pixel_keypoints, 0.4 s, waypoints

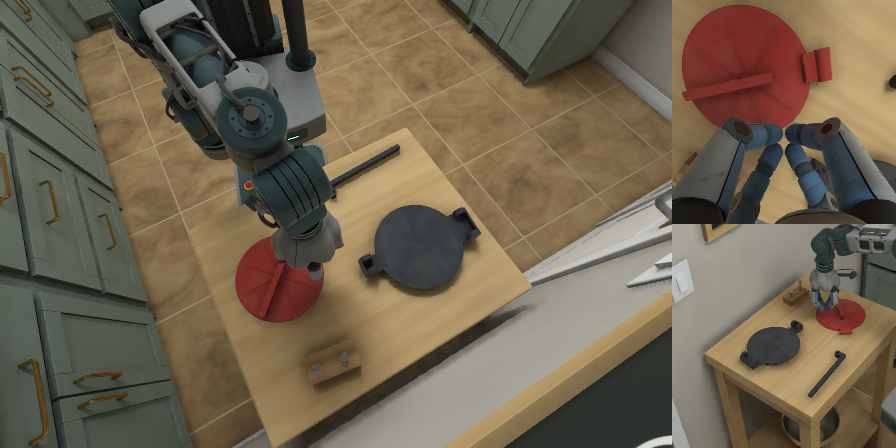R -45 60 596, 2 38 92, 97 -25 9, 11, tips 0 -15 158, 15 0 158, 0 15 159, -15 0 158. Camera 662, -2 -38 -93

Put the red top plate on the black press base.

R424536542420576527456550543t500477499i523500499m500524499r477500499
